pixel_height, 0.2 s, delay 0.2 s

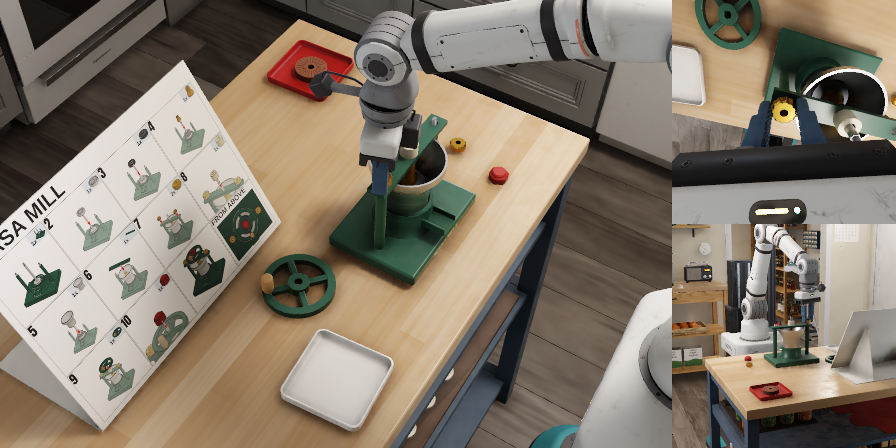R 60 939 867, -1 100 0, 22 0 98, 27. Base. Camera 1116, 0 77 64, 100 0 0

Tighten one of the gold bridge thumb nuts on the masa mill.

R381176175500501500513 B500500500
